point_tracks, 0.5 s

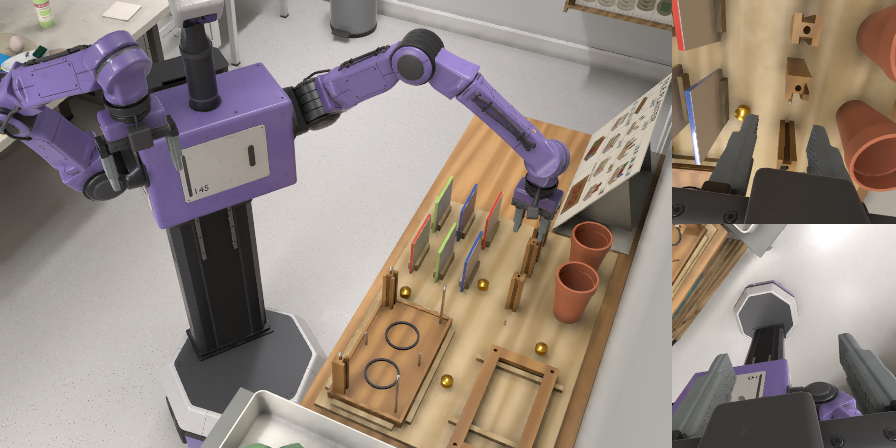R -311 -88 1283, 2 70 72, -89 33 -30, 94. L 434 12 1754, 1 70 71, 86 36 -37, 46. Base. Camera 1454, -1 -70 -72
0: (129.6, 110.8, 1.197)
1: (177.8, 158.8, 1.300)
2: (110.4, 180.5, 1.265)
10: (538.4, 189.1, 1.668)
11: (542.9, 233.8, 1.742)
12: (515.1, 223.0, 1.766)
base: (0.000, 0.000, 0.000)

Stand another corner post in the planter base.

0: (129.4, 111.0, 1.196)
1: (177.6, 159.0, 1.300)
2: (110.2, 180.8, 1.265)
10: (544.5, 194.3, 1.701)
11: (549.3, 237.0, 1.776)
12: (521.2, 227.8, 1.797)
